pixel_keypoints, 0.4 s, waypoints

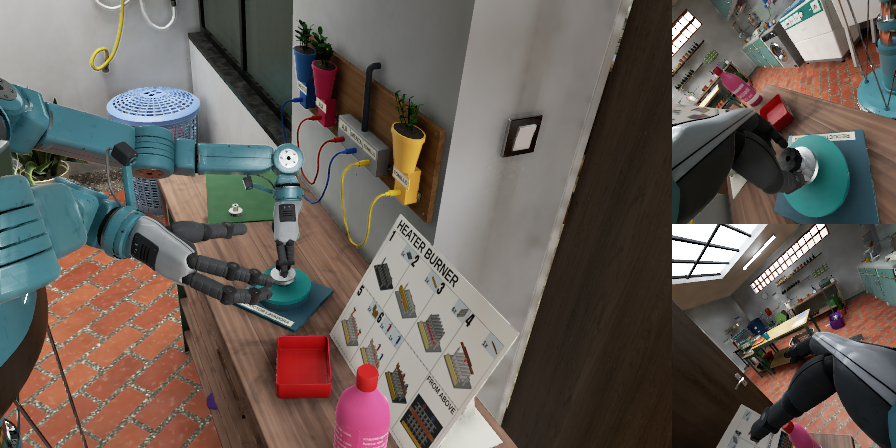R -106 38 722, 89 5 46, 36 54 -76, 96, tips 15 -12 123, 21 106 124, 4 106 125. L -114 85 1288, -5 84 54, -16 -54 83, 28, tips 15 -17 124, 16 -77 126, 6 -44 74. Base. Camera 877, 5 -84 -54

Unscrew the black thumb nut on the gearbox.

R312541500 L447487500446549497448565504t500494500i500509500m500500500
